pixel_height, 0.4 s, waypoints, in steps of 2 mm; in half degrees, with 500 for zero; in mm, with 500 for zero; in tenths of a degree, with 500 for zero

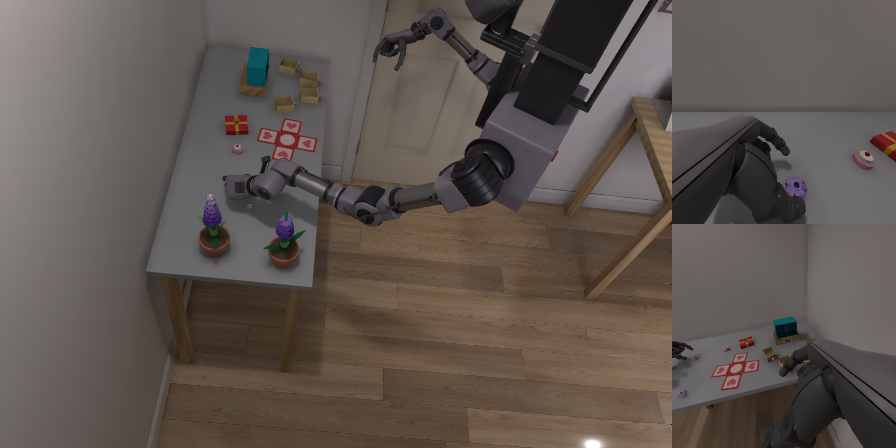R 328 1292 1658, -27 77 -58, -86 8 50, 45, tips 15 5 124, 24 87 126, 5 44 74, -11 40 66, -27 37 59. L -148 1485 1230, 0 76 64, 100 -6 7, 36, tips 15 -11 125, 24 -82 126, 5 -44 74, -11 -40 66, -27 -37 60. Base. Camera 2296, 9 80 59, 99 -11 0

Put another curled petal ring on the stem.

R385062502500500500499t500499500i500500500m500500499r500500500l500500500 L239184390500500500493t500496500i500507500m500500499r500500500l500500500 B500500500
